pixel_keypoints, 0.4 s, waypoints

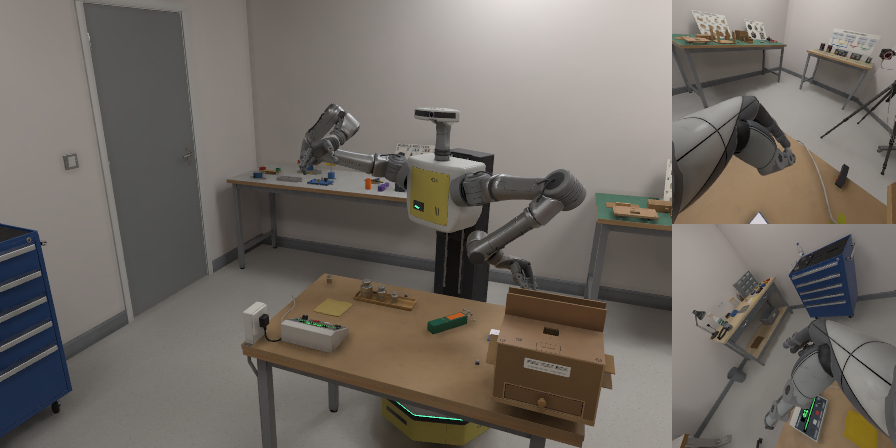R -59 -217 1768, 1 72 -70, -96 20 18, 104, tips 9 -10 133, 25 112 135, 7 113 135, -11 113 131. L 665 222 1695, 35 88 -32, -86 17 -48, 1, tips 16 -37 134, 17 -61 136, 7 -47 74, -11 -44 66. Base. Camera 962, -1 -95 -32

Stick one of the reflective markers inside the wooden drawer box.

R483377500499402500466413500 L698529417715581414718580412t501494498i501505498m500500500r500500501 B500500500
